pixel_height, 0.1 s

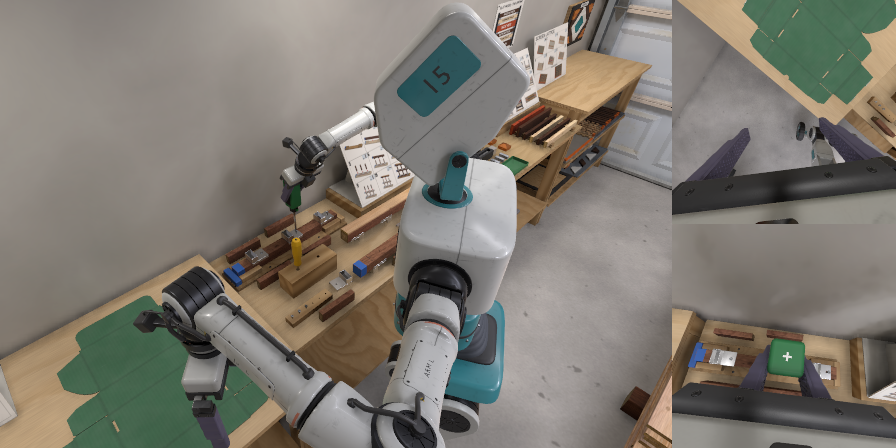R -156 804 1111, -35 86 37, 73 0 68, 42. L -183 663 339, 0 100 0, -2 0 100, 128. Base. Camera 1020, 0 64 77, 100 1 0

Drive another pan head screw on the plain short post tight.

R290195208499500500490 L228397358500500500500 B500500500
